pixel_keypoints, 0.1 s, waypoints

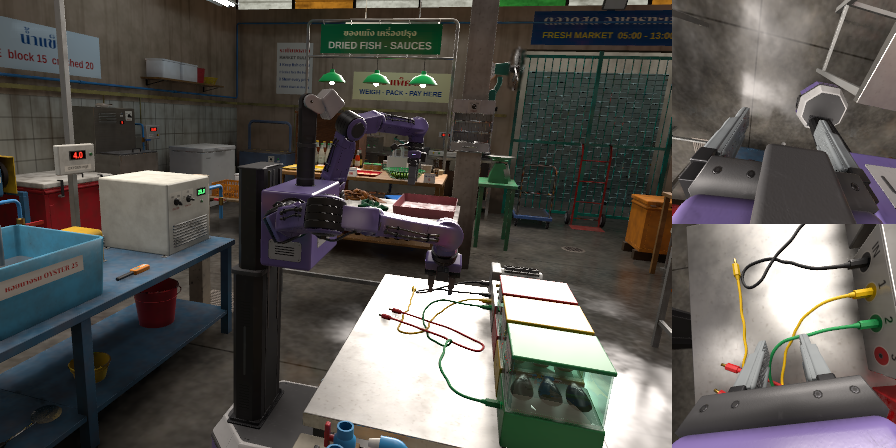R 301 183 1357, 7 75 66, 97 10 -21, 43. L 316 -181 1945, -5 97 22, -25 21 -95, 94. Base. Camera 1357, 5 -97 -22

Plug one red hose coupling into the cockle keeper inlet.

R605548502586593492608594505 L578390500 B500500500
